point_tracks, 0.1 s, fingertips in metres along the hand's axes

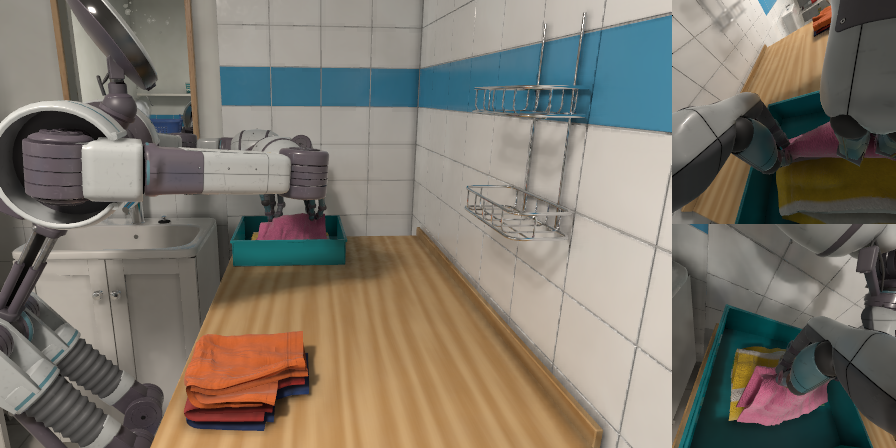R -224 -29 1660, 0 97 26, 33 -25 91, 0, tips 22 49 152, 30 61 153, 6 64 155. L -85 -32 1684, -1 97 26, -51 -23 83, 0, tips 20 -42 154, 27 -63 155, 5 -62 154. Base. Camera 543, 1 -96 -26
0: (269.9, 181.0, 1.628)
1: (269.8, 215.4, 1.651)
2: (272.4, 214.1, 1.669)
3 thumb: (0.022, 0.049, 0.152)
4 index: (0.030, 0.061, 0.153)
5 middle: (0.006, 0.064, 0.155)
10: (310.9, 180.8, 1.653)
11: (309.9, 213.5, 1.692)
12: (312.5, 214.7, 1.676)
13 thumb: (0.020, -0.042, 0.154)
14 index: (0.027, -0.063, 0.155)
15 middle: (0.005, -0.062, 0.154)
base: (0.000, 0.000, 0.000)

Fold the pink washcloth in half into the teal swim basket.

0: (270.1, 182.0, 1.639)
1: (270.0, 216.2, 1.661)
2: (272.6, 214.9, 1.679)
3 thumb: (0.025, 0.072, 0.142)
4 index: (0.029, 0.050, 0.147)
5 middle: (0.006, 0.055, 0.150)
10: (310.8, 181.8, 1.663)
11: (309.8, 214.3, 1.703)
12: (312.4, 215.5, 1.686)
13 thumb: (0.024, -0.071, 0.143)
14 index: (0.029, -0.044, 0.147)
15 middle: (0.006, -0.054, 0.150)
